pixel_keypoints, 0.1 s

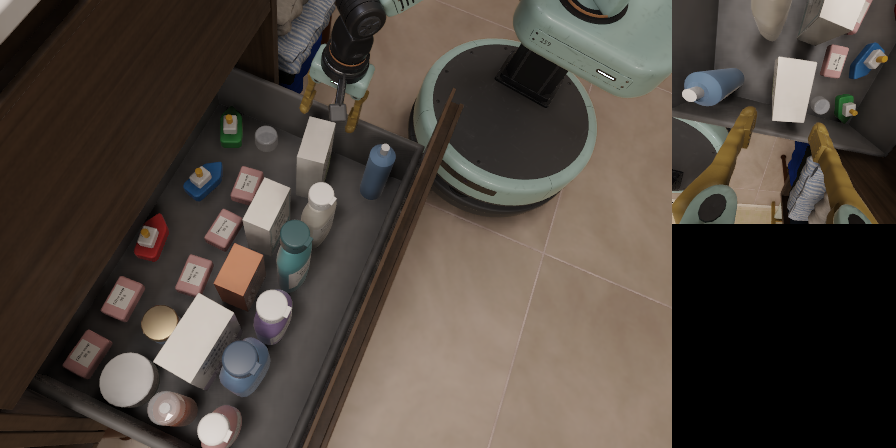R -11 -186 855, -19 38 91, -92 -40 -2, 66. Camera 915, 9 -37 -93

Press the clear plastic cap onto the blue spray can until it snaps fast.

R504259510514351503466323505
